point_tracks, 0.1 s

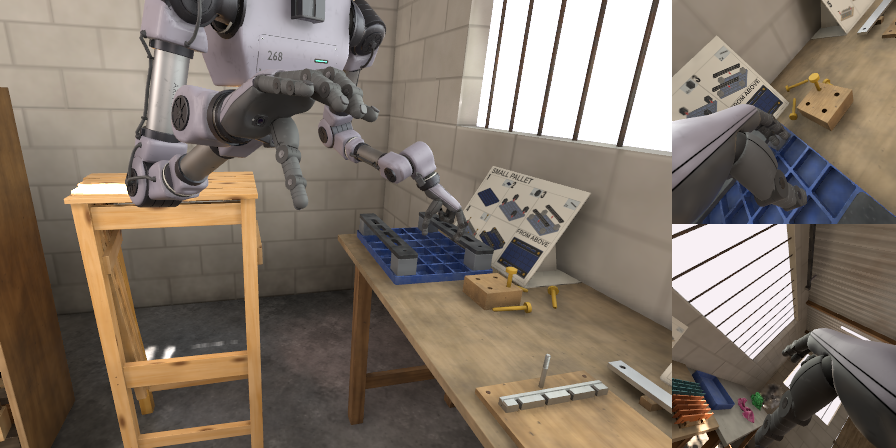R -8 -67 390, 51 74 -43, 53 -67 -52, 96, tips 15 -12 123, 26 105 124, 5 106 125, -16 106 122, -40 102 103. L 294 26 1092, -13 95 29, -99 -15 7, 72, tips 15 -3 124, 24 -90 125, 5 -90 126, -11 -40 66, -27 -38 59. Base. Camera 482, 3 -95 -31
0: (273.0, 84.9, 0.441)
1: (298.7, 196.7, 0.420)
2: (359.1, 108.3, 0.360)
3: (0.015, -0.012, 0.123)
4: (0.026, 0.105, 0.124)
5: (0.005, 0.106, 0.125)
6: (-0.016, 0.106, 0.122)
7: (-0.040, 0.102, 0.103)
10: (449.2, 190.6, 1.057)
11: (423.6, 229.8, 1.095)
12: (456.8, 234.9, 1.088)
13: (0.015, -0.003, 0.124)
14: (0.024, -0.090, 0.125)
15: (0.005, -0.090, 0.126)
16: (-0.011, -0.040, 0.066)
17: (-0.027, -0.038, 0.059)
base: (0.000, 0.000, 0.000)

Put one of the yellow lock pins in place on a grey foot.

0: (272.8, 84.9, 0.441)
1: (298.4, 196.8, 0.420)
2: (358.9, 108.5, 0.359)
10: (449.1, 190.7, 1.057)
11: (423.5, 229.8, 1.095)
12: (456.6, 235.0, 1.088)
13: (0.015, -0.003, 0.125)
14: (0.024, -0.091, 0.125)
16: (-0.012, -0.041, 0.065)
base: (0.048, -0.010, 0.002)
